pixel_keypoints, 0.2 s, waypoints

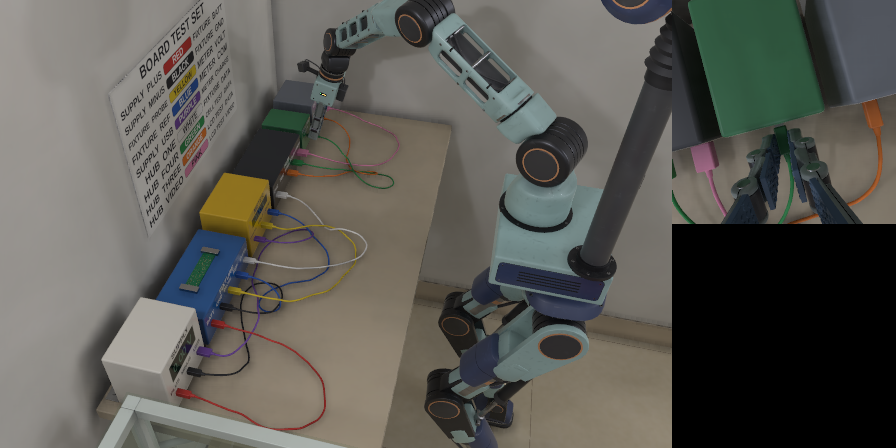R -57 -258 1760, -24 67 70, 25 -66 71, 12. Base. Camera 1074, 0 -73 -68

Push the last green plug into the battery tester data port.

R485307501474362503476356498 B500500500
